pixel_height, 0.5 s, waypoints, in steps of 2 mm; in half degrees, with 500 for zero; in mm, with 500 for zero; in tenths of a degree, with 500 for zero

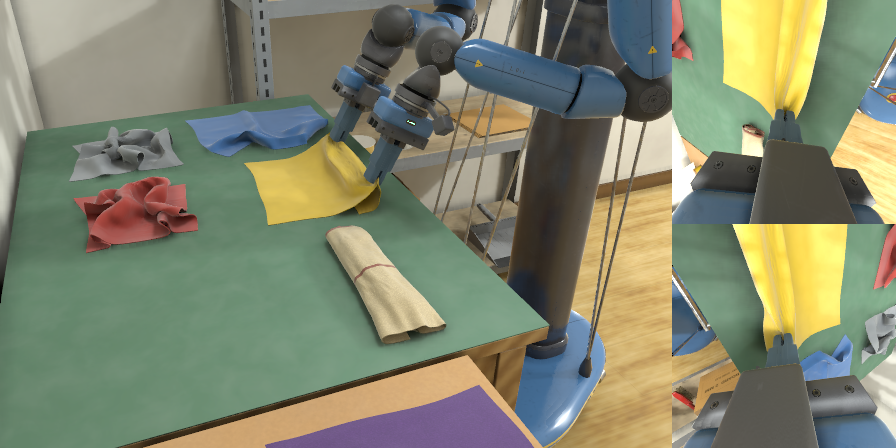R -2 457 1124, -45 88 -15, -84 -48 -28, 2. L 58 456 944, -45 88 -15, 84 47 28, 3. Base. Camera 1312, -1 50 86, 100 2 0

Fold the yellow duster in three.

R348141419495500517498 L385181419494500516503 B500500500
